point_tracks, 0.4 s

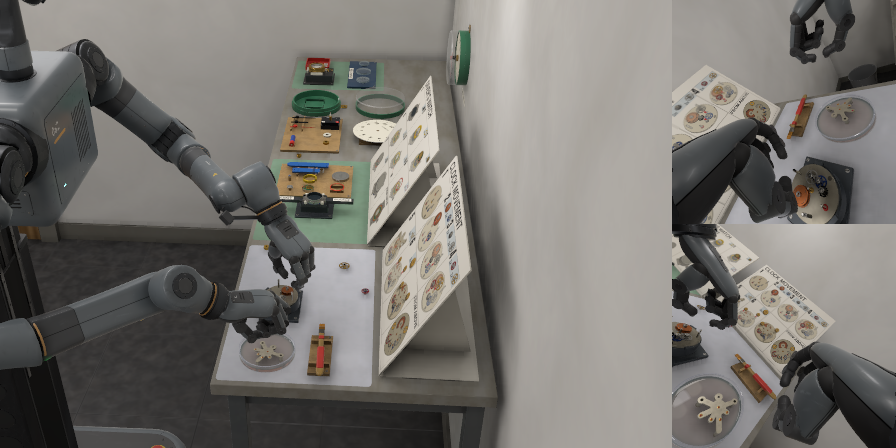R -120 203 1477, 29 75 59, 92 -39 4, 3, tips 17 32 107, 25 60 109, 6 44 74, -13 40 66. L -93 121 1674, 4 84 54, -72 -35 60, 12, tips 17 -26 107, 26 -66 109, 6 -44 75, -13 -41 66. Base. Camera 1092, 1 -84 -55
0: (246.7, 286.9, 1.406)
1: (264.2, 335.4, 1.476)
2: (275.7, 330.5, 1.477)
3: (0.017, 0.032, 0.107)
4: (0.025, 0.060, 0.109)
5: (0.006, 0.044, 0.074)
6: (-0.013, 0.040, 0.066)
10: (286.2, 233.1, 1.609)
11: (285.4, 277.9, 1.683)
12: (296.0, 284.0, 1.664)
13: (0.017, -0.026, 0.107)
14: (0.026, -0.066, 0.109)
15: (0.006, -0.044, 0.075)
16: (-0.013, -0.041, 0.066)
base: (0.000, 0.000, 0.000)

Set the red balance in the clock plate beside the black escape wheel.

0: (246.9, 286.9, 1.407)
1: (264.3, 335.5, 1.476)
2: (275.9, 330.5, 1.477)
3: (0.017, 0.032, 0.108)
10: (305.6, 231.5, 1.640)
11: (316.0, 275.8, 1.712)
12: (327.2, 279.7, 1.688)
13: (0.017, -0.025, 0.107)
14: (0.025, -0.068, 0.109)
16: (-0.013, -0.041, 0.067)
